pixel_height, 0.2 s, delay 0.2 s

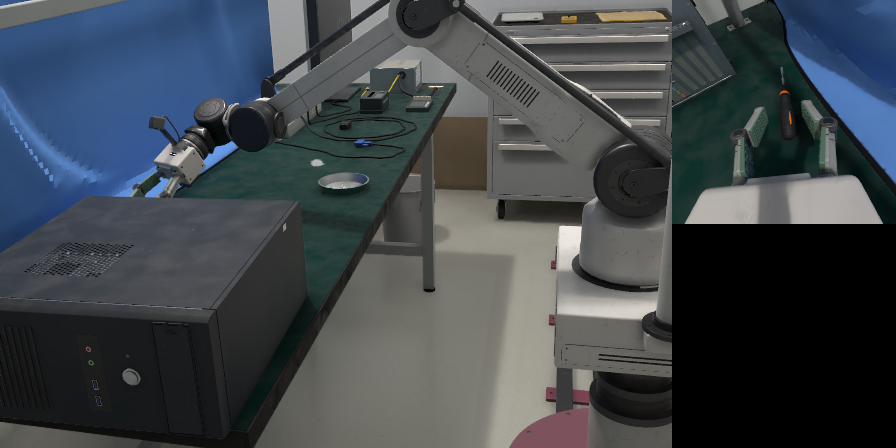R -408 504 1414, -56 50 -66, -76 0 65, 49. Camera 563, -2 37 93, 100 6 0

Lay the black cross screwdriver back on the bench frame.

R153177111518500485531
